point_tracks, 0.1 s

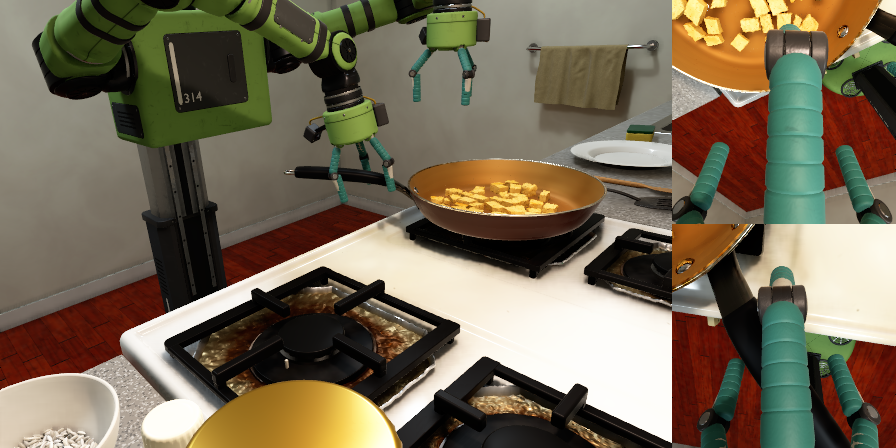R 56 -62 848, 27 90 33, -12 37 -92, 82. L 202 -218 866, 6 93 37, -72 29 -63, 102. Camera 350, -6 -93 -37
0: (349.1, 120.6, 0.809)
1: (369.0, 179.2, 0.895)
2: (365.3, 197.0, 0.801)
10: (450.7, 27.9, 0.822)
11: (428.1, 105.3, 0.828)
12: (467.6, 96.0, 0.904)

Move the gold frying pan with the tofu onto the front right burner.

0: (354.4, 141.1, 0.821)
1: (373.8, 196.9, 0.907)
2: (370.8, 216.5, 0.813)
10: (450.4, 27.8, 0.822)
11: (427.9, 105.1, 0.828)
12: (467.3, 95.8, 0.905)
